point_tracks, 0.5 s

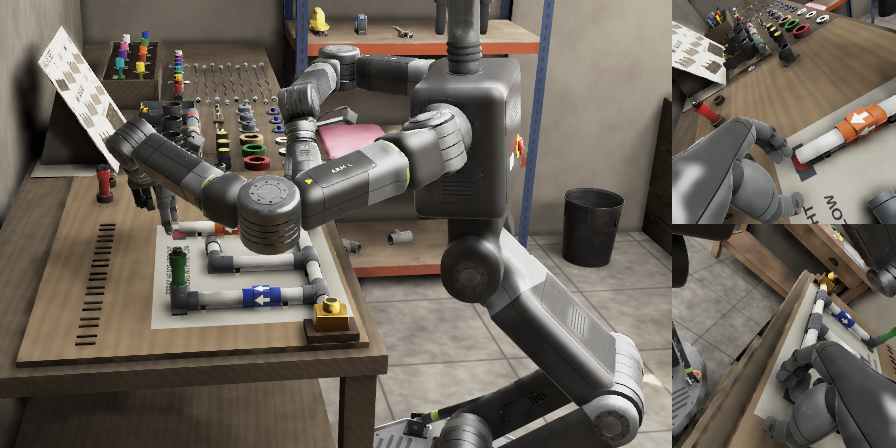R -48 -23 1813, -2 92 38, 15 38 -91, 42, tips 15 18 124, 24 75 125, 6 75 125, -10 40 66, -21 39 60. L -314 -5 1720, 15 90 41, 15 39 -91, 42, tips 15 -18 124, 24 -75 125, 6 -76 126, -10 -40 66, -21 -39 60. Base. Camera 1571, 2 -92 -38
0: (311.5, 153.6, 1.767)
1: (308.9, 205.6, 1.841)
2: (312.9, 217.1, 1.785)
3: (0.015, 0.018, 0.124)
4: (0.024, 0.075, 0.125)
5: (0.006, 0.075, 0.125)
6: (-0.010, 0.040, 0.066)
7: (-0.021, 0.039, 0.060)
10: (153.1, 161.2, 1.671)
11: (167.7, 226.9, 1.691)
12: (168.1, 214.2, 1.748)
13: (0.015, -0.018, 0.124)
14: (0.024, -0.075, 0.125)
15: (0.006, -0.076, 0.126)
16: (-0.010, -0.040, 0.066)
17: (-0.021, -0.039, 0.060)
base: (0.000, 0.000, 0.000)

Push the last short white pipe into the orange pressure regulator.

0: (311.5, 153.6, 1.767)
1: (308.9, 205.5, 1.841)
2: (313.0, 217.1, 1.785)
5: (0.007, 0.075, 0.125)
10: (148.6, 170.9, 1.672)
11: (165.1, 236.0, 1.693)
12: (165.5, 223.0, 1.749)
16: (-0.010, -0.040, 0.065)
